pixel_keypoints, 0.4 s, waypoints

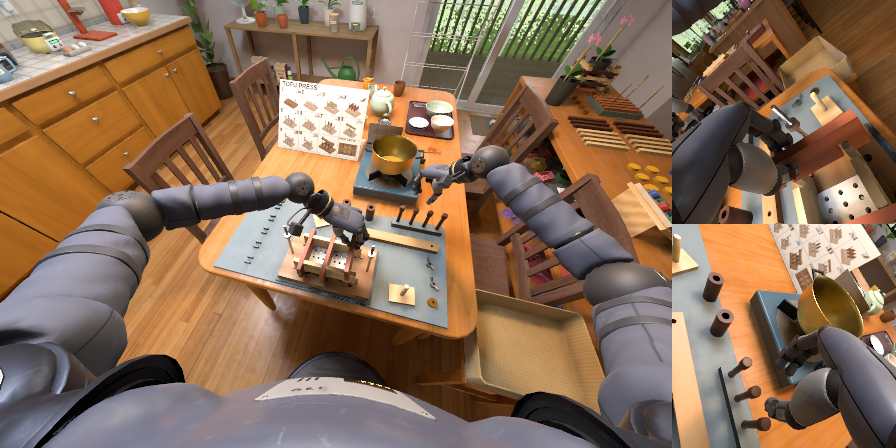R 278 -90 709, 0 59 81, -50 -70 51, 34, tips 15 22 125, 24 71 125, 6 71 126, -10 40 66, -21 39 59. L 48 55 631, 20 62 76, -95 -6 30, 7, tips 16 -35 125, 24 -57 126, 7 -57 125, -10 -43 56, -22 -42 51. Base. Camera 700, 0 -59 -81

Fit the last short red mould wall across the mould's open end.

R600411500591462504581449497t500500499i500501500m500500500r500500500l500500500 L512487507513528504520529509t503479492i498510496m498509495r500500500l500500500 B500500500
